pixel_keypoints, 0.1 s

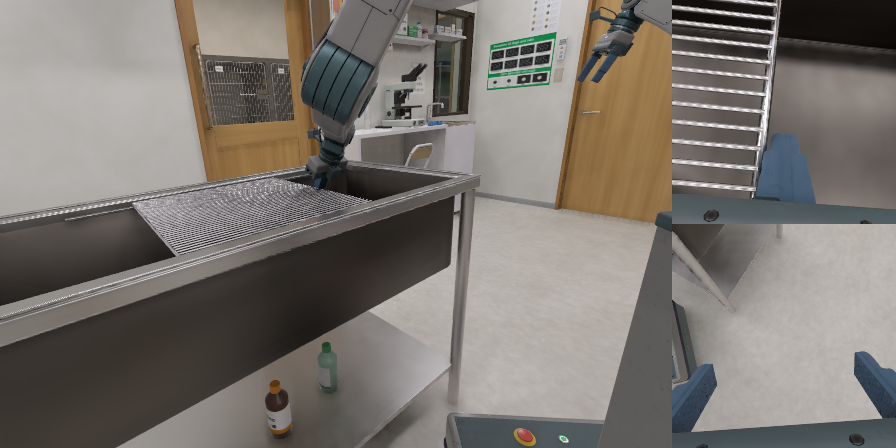R 776 -449 1006, -34 81 48, 28 -39 87, 110. L -54 -101 993, -30 67 68, 77 -25 59, 0. Camera 867, -6 -95 -32

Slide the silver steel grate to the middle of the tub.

R779217500759281500742281500 L478405470471453472466455472
